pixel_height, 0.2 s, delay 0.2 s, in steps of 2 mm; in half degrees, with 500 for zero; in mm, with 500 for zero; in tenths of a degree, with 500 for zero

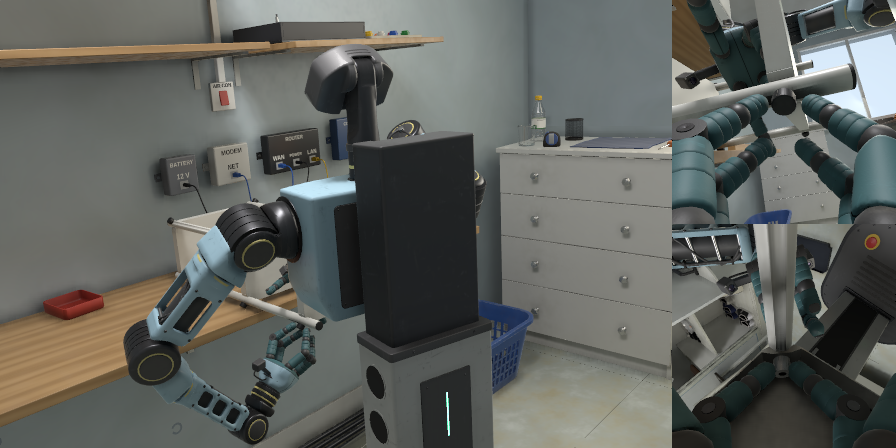R -115 511 1339, -17 72 -68, 57 63 53, 112, tips 19 -92 115, 19 92 115, -19 11 131, -19 -14 130. L -121 558 1311, 54 -65 53, 79 18 -59, 23, tips 19 20 131, 19 -19 131, -19 -16 130, -19 16 130. Base. Camera 1346, -2 23 97, 100 8 0

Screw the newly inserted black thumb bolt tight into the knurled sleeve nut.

R302309418500500500500t500500500i500499501m500487495r500505498 L297331397537449535503t500501500i500497500m500495501r500505501 B500500500
